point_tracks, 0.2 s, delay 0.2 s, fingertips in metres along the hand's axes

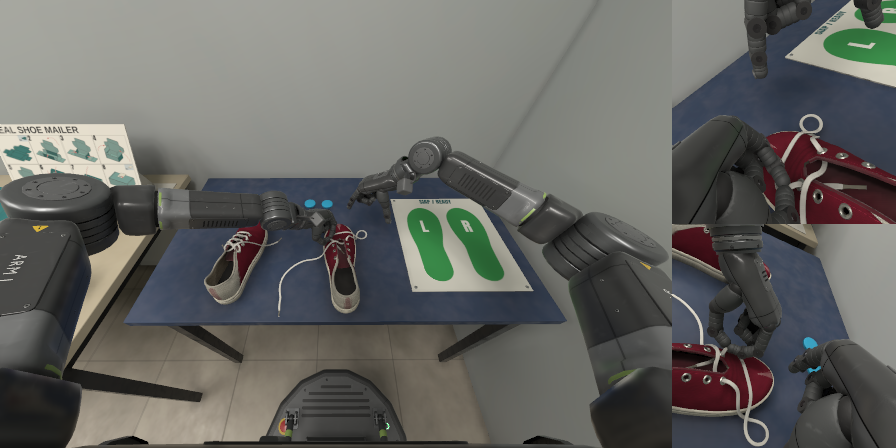R 90 -32 627, -3 71 70, -88 -35 32, 71, tips 15 -12 123, 15 106 123, 6 43 75, -10 40 66, -21 39 59. L -18 46 671, 29 73 62, -48 67 -57, 0, tips 17 -38 107, 19 -51 108, 6 -45 64, -10 -42 58, -22 -41 52. Base. Head 0 46. Camera 602, 0 -65 -76
0: (373.9, 174.5, 0.543)
1: (382.8, 217.2, 0.613)
2: (352.5, 206.3, 0.642)
3 thumb: (0.015, -0.012, 0.123)
4 index: (0.015, 0.106, 0.123)
5 middle: (0.006, 0.043, 0.075)
6 ring: (-0.010, 0.040, 0.066)
7 little: (-0.021, 0.039, 0.059)
10: (315.1, 207.4, 0.598)
11: (327.3, 240.8, 0.666)
12: (330.6, 236.1, 0.677)
13 thumb: (0.017, -0.038, 0.107)
14 index: (0.019, -0.051, 0.108)
15 middle: (0.006, -0.045, 0.064)
16 ring: (-0.010, -0.042, 0.058)
17 little: (-0.022, -0.041, 0.052)
base: (0.000, 0.000, 0.000)
head: (-0.001, 0.800)

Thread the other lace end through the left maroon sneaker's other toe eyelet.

0: (373.9, 174.5, 0.543)
1: (382.7, 217.2, 0.613)
2: (352.5, 206.3, 0.642)
3 thumb: (0.015, -0.011, 0.123)
6 ring: (-0.010, 0.040, 0.067)
7 little: (-0.021, 0.039, 0.058)
10: (306.5, 210.5, 0.608)
11: (327.4, 242.1, 0.665)
12: (329.8, 237.1, 0.678)
13 thumb: (0.018, -0.044, 0.104)
14 index: (0.020, -0.047, 0.106)
16 ring: (-0.010, -0.042, 0.057)
17 little: (-0.021, -0.041, 0.052)
